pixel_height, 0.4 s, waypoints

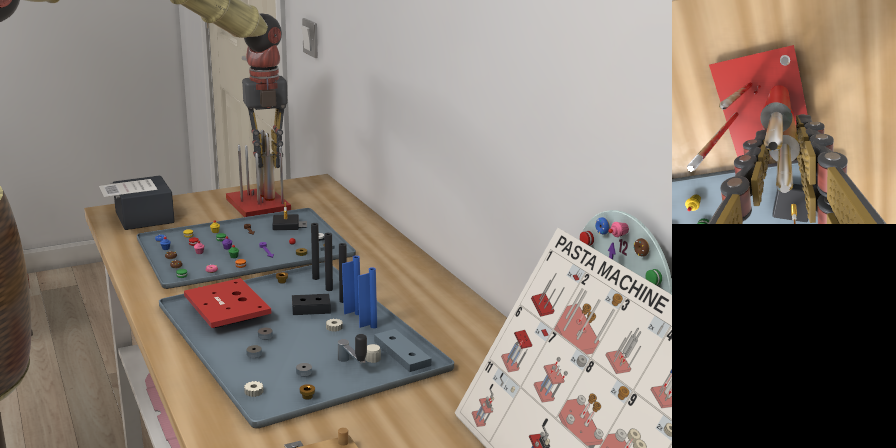R -161 629 1985, 0 100 0, 97 0 25, 23. Base. Camera 745, 0 37 93, 100 1 0

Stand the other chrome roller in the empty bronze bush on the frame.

R267157114500500500515 B500500500
